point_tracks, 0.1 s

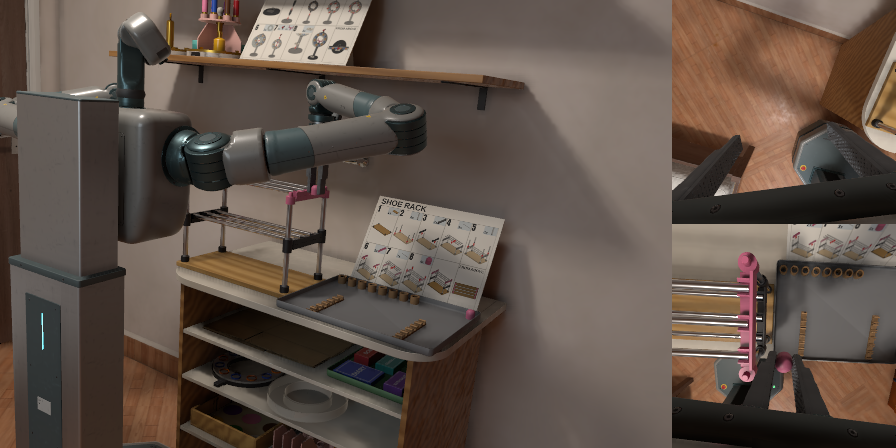R -55 -96 1674, -8 97 22, 78 20 -59, 24. L -730 -166 2012, -9 97 22, 99 11 -11, 128. Base. Camera 602, 8 -97 -22
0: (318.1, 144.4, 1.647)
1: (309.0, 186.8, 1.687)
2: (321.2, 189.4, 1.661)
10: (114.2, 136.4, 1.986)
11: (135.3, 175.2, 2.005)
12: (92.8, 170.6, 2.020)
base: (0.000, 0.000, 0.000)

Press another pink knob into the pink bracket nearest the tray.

0: (302.1, 139.8, 1.648)
1: (296.1, 183.0, 1.680)
2: (301.8, 184.1, 1.669)
10: (114.3, 136.4, 1.986)
11: (135.4, 175.1, 2.004)
12: (92.8, 170.6, 2.020)
